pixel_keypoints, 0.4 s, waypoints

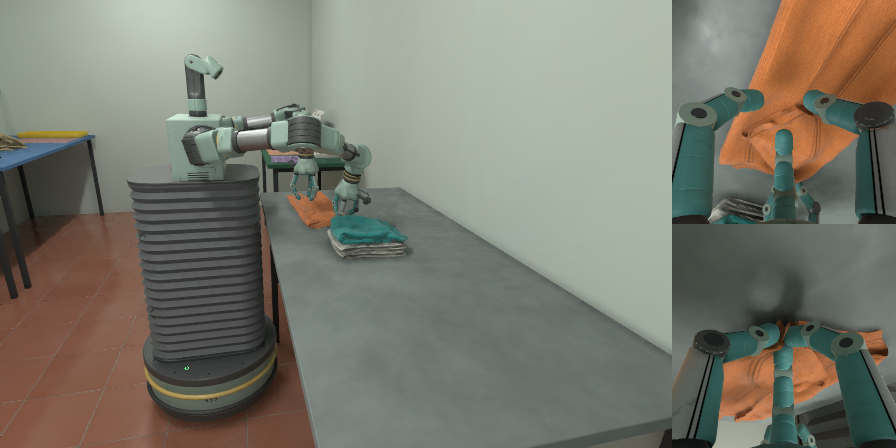R 18 -23 1460, -23 85 47, -94 -7 -33, 4, tips 0 -12 144, 7 4 143, -9 4 143. L -115 -110 1560, -2 94 33, 27 -31 91, 40, tips 0 28 147, 25 -14 147, -24 -14 147. Base. Camera 473, 2 -95 -32

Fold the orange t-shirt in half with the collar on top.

R517449494508490502500488498t500519488i477487483m523487482 L472417466475461471469468463t500500500i500500500m500500500 B500500500
